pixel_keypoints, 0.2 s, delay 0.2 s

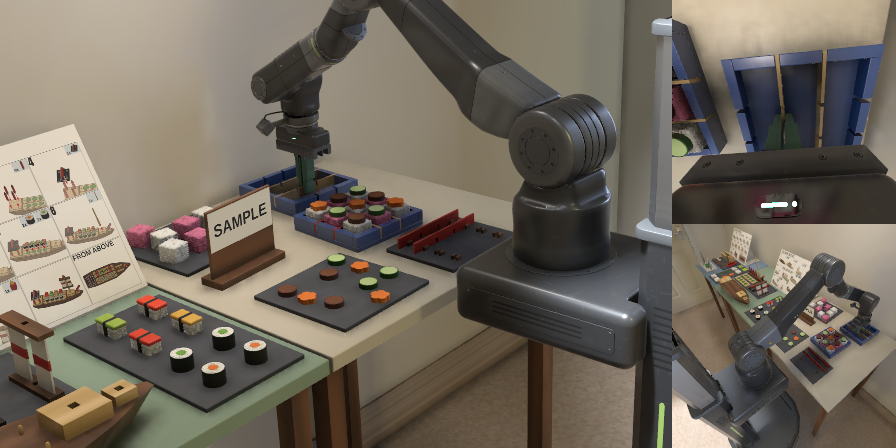R -59 -76 2230, 6 92 38, -69 -23 68, 3. Base. Camera 800, -6 -92 -38

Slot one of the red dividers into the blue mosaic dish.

R465352499476441497463435501 B500500500
